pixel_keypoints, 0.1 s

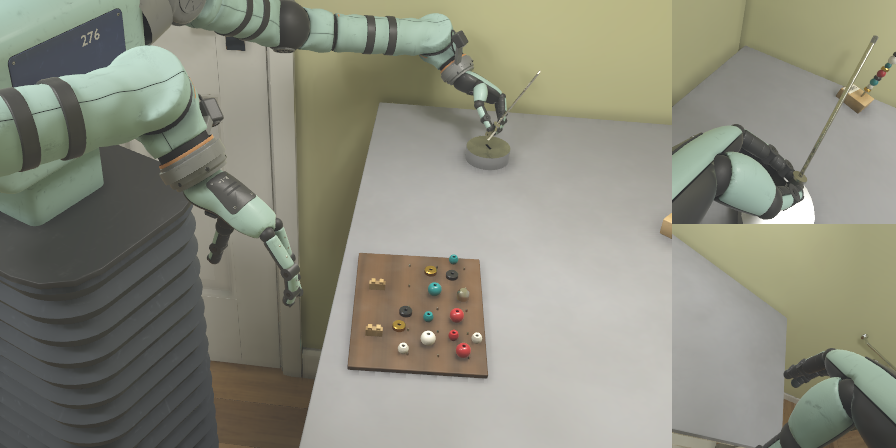R -83 49 885, -1 80 60, 84 33 -44, 81, tips 13 -10 103, 18 89 104, 3 90 105. L 284 -176 1598, 4 91 -41, -90 -14 -41, 0, tips 13 -34 104, 18 -46 105, 4 -46 105. Base. Camera 875, 0 -80 -60

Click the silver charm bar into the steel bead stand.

R411422500378545500457598500 L646274501650355502659358502t501491497i499507497m500503498 B500500500
